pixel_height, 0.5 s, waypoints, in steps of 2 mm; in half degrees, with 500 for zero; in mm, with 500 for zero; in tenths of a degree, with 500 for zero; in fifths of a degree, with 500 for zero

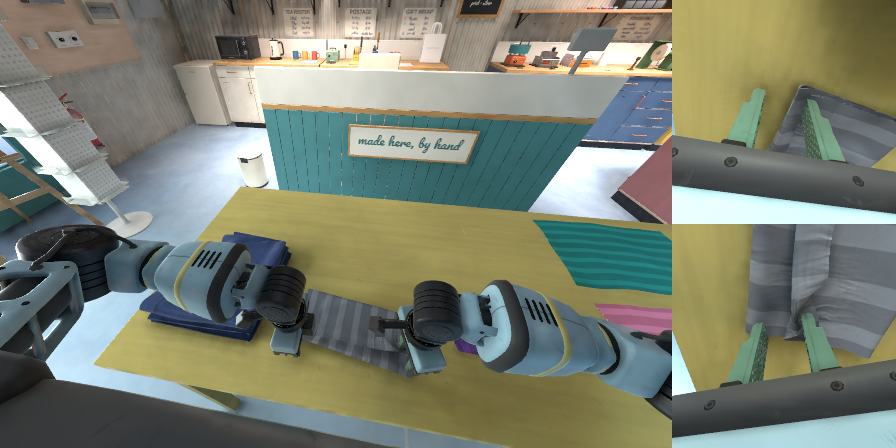R 157 549 165, 0 100 -1, -11 0 99, 34. L -88 549 196, 1 100 0, 11 0 99, 38. Base. Head 9 43. Camera 1368, 0 68 73, 100 0 0

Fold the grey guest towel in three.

R410359415500483500505 L291340415500499500503 B500500500
